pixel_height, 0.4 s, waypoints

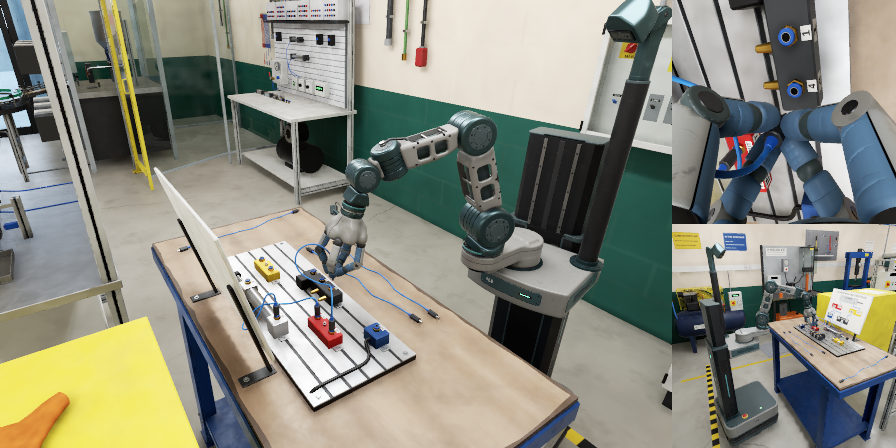R -6 593 952, -26 96 -11, 90 20 -39, 7, tips 0 -17 154, 10 0 152, 0 9 151, -15 0 154. Base. Camera 706, 0 43 90, 100 1 0

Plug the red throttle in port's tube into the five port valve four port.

R333275092501500500493t500521488i474500481m500477483r531500478 B500500500
